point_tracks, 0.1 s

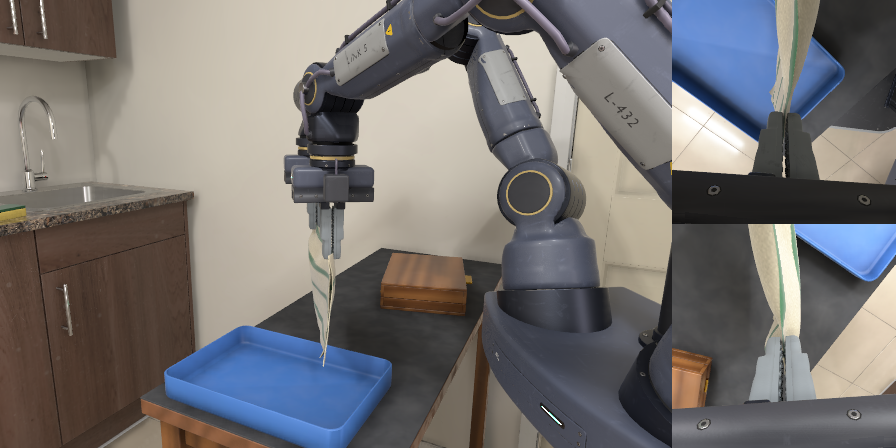R -36 -4 863, 0 98 21, -99 3 -15, 2. L -7 37 686, -1 98 21, 99 -2 16, 2. Base. Camera 411, 1 -98 -21
0: (314.7, 154.6, 0.837)
1: (321.2, 220.8, 0.864)
2: (308.9, 221.1, 0.861)
10: (331.3, 165.7, 0.660)
11: (338.0, 248.5, 0.687)
12: (322.8, 249.0, 0.684)
base: (0.000, 0.000, 0.000)

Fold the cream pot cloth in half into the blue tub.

0: (288.6, 156.3, 0.795)
1: (295.7, 225.6, 0.824)
2: (282.8, 226.6, 0.816)
10: (328.3, 167.8, 0.629)
11: (335.3, 253.9, 0.659)
12: (319.8, 255.5, 0.650)
